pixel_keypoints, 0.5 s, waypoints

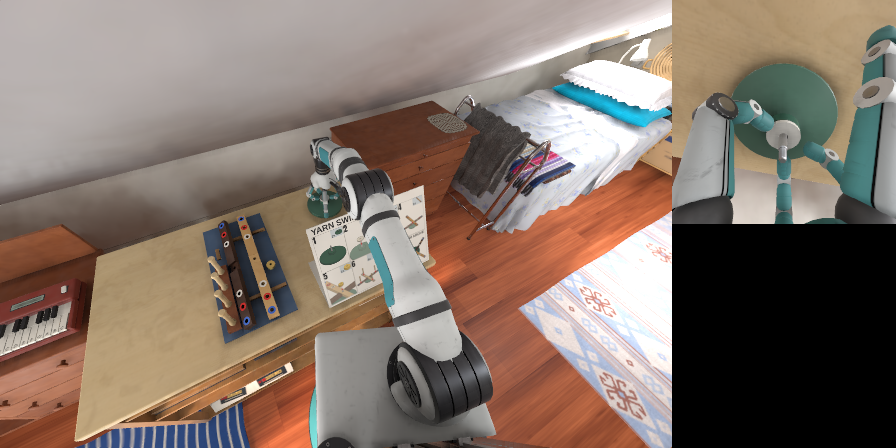R -51 -118 1073, 0 61 79, -98 -17 13, 47, tips 0 -32 133, 112 -37 129, 18 26 133, -18 25 133, -110 -36 132. Base. Camera 828, 0 -61 -79

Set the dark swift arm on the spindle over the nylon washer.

R485411456496448459478444461t500500500i500500500m501500500r499500500l497499497 B500500500
